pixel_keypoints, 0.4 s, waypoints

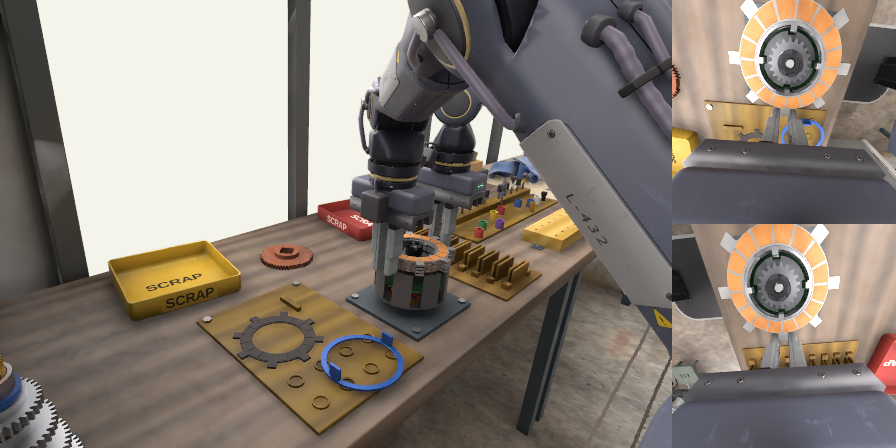R 172 26 718, -4 93 37, -69 -29 66, 11. L 71 57 627, -4 93 36, 69 29 -66, 11. Base. Camera 377, 4 -93 -37

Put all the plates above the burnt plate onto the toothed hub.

R609422503605529508595523498 L554445504553567509543559498 B500500500
